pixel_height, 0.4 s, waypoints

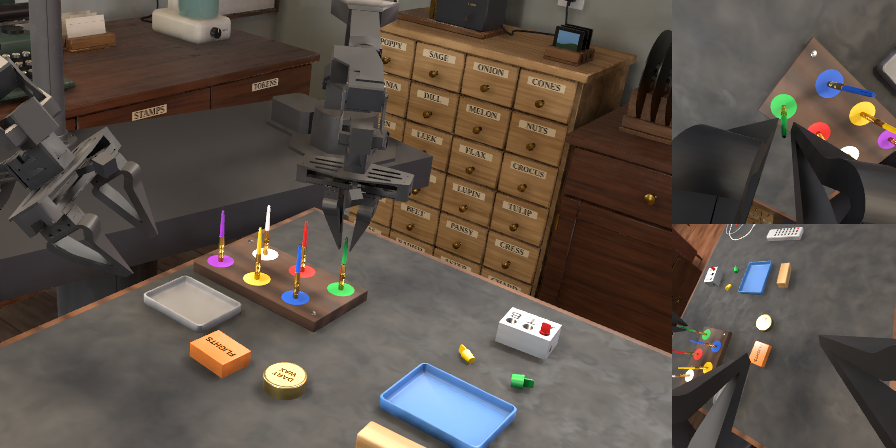R -163 396 747, 64 77 1, -17 15 -97, 66. L 64 503 1025, -1 100 -1, -97 0 24, 14. Camera 597, 4 42 90, 100 -10 0

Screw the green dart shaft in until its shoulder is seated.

R131247201500500500500 L346239094500524500486
